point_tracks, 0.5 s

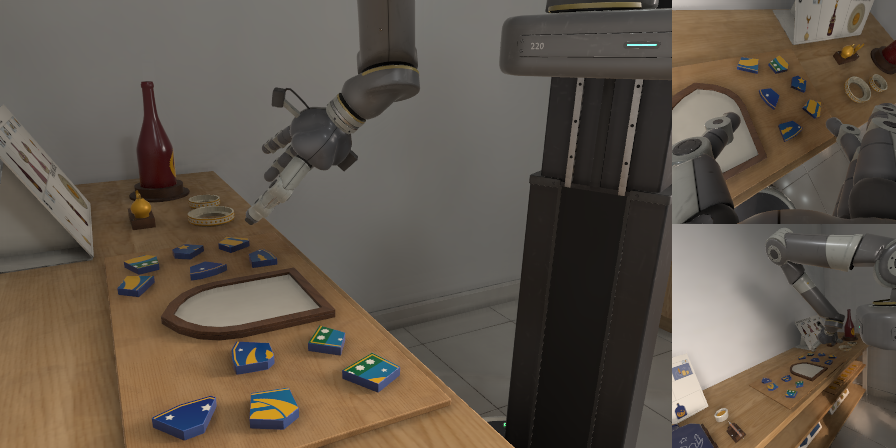R -116 -56 907, -69 59 42, 8 -51 85, 119, tips 0 -73 176, 30 118 163, 0 70 178, -30 118 163. Camera 387, -1 -95 -31
0: (314.0, 142.4, 0.856)
1: (256.7, 209.8, 0.847)
2: (272.7, 171.1, 0.966)
3: (0.000, -0.073, 0.176)
4: (0.030, 0.118, 0.163)
5: (0.000, 0.070, 0.178)
6: (-0.030, 0.118, 0.163)

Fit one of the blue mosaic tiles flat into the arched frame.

0: (325.2, 180.2, 0.785)
1: (268.2, 256.1, 0.740)
2: (264.7, 218.1, 0.868)
3: (0.000, -0.073, 0.175)
4: (0.030, 0.124, 0.156)
6: (-0.030, 0.124, 0.156)
